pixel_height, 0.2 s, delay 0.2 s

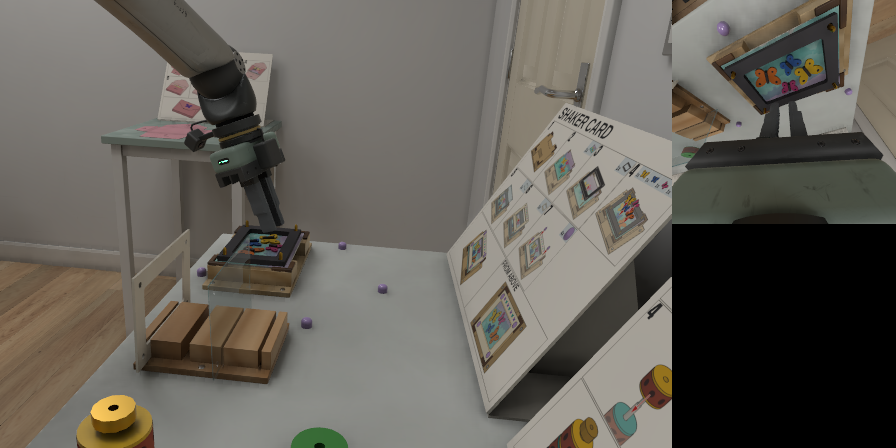R -82 261 771, 36 93 -8, 40 -7 91, 13. Base. Camera 342, 2 32 95, 100 -5 0

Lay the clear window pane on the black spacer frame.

R265217102524523511504 B500500500
